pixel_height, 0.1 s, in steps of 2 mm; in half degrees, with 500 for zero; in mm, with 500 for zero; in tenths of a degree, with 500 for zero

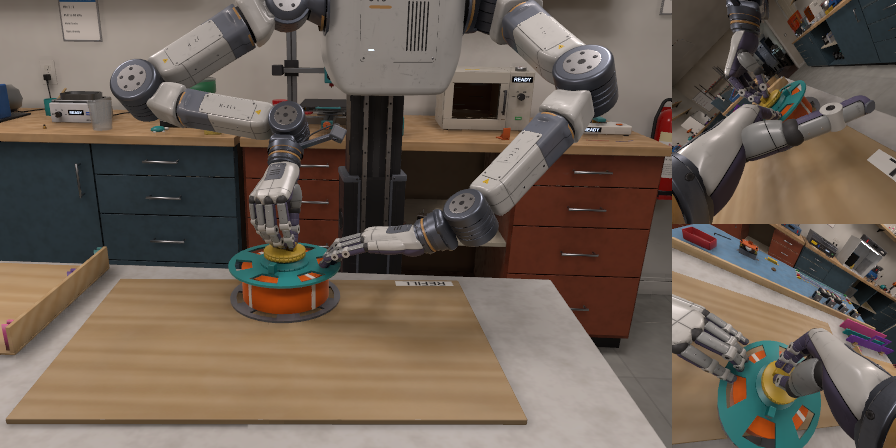R -77 358 937, 16 98 -15, -34 -9 -94, 7, tips 15 34 125, 21 57 126, 4 55 125, -12 52 122, -28 53 109. L 52 424 921, -40 91 10, 88 41 -24, 87, tips 120 -12 55, 21 -112 122, 1 -117 122, -14 -120 116, -34 -118 92. Base. Camera 1280, 0 33 94, 100 -1 0

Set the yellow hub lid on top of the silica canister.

R286241461500536501493t500516495i500491496m499497499r501496498 L363282424500500496485t500500500i500501500m501512504r500501500 B500500500
